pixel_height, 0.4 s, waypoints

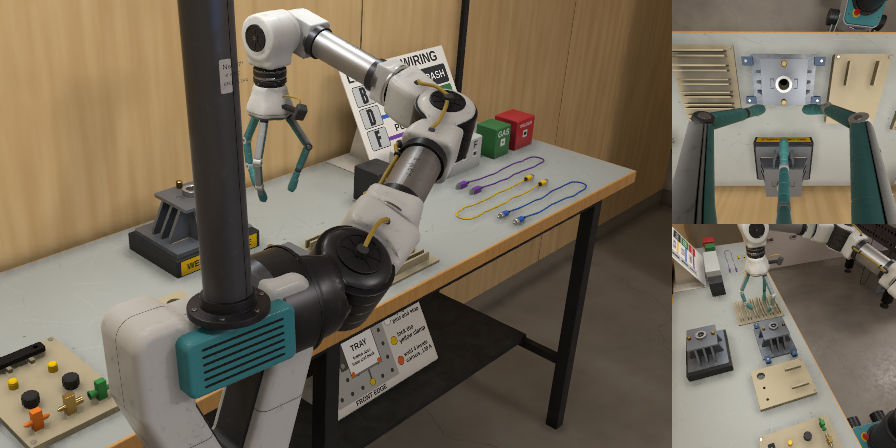R -107 648 1480, 0 100 0, -97 0 -26, 64, tips 0 -39 199, 33 20 199, -33 19 200. Base. Camera 868, 1 44 90, 100 -2 0

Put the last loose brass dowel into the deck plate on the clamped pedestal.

done
